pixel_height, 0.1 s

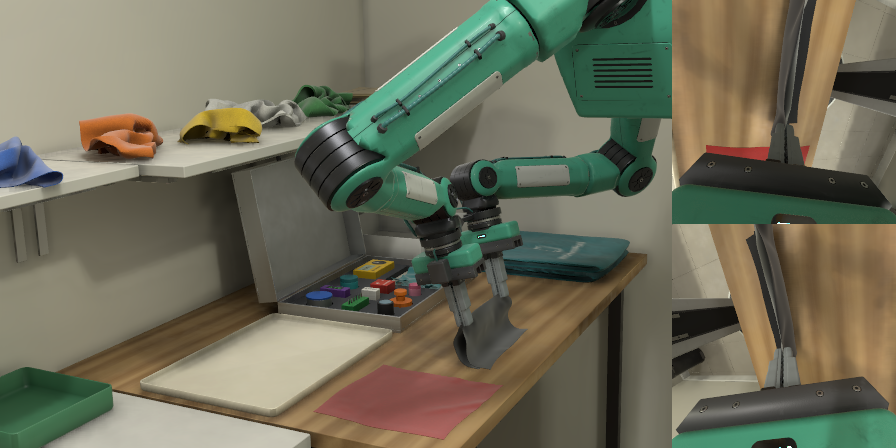R 282 506 1675, 19 96 -21, -82 27 51, 2. L 195 506 1527, 25 97 -6, 82 -24 -51, 2. Base. Camera 585, -1 21 98, 100 4 0

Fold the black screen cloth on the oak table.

R491295067497500495498 L454323066497500494498 B500500500
